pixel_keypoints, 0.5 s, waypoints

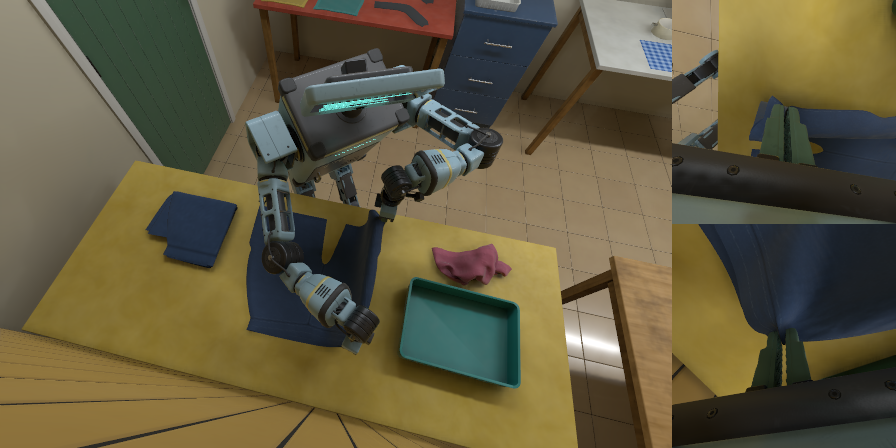R 58 350 985, -3 47 88, 45 -78 43, 6. L 167 -23 1087, -2 47 88, -24 86 -46, 4. Base. Camera 1126, 3 -47 -88

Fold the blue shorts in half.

R520657496514675495519659499 L550457494544488497544483492 B500500500
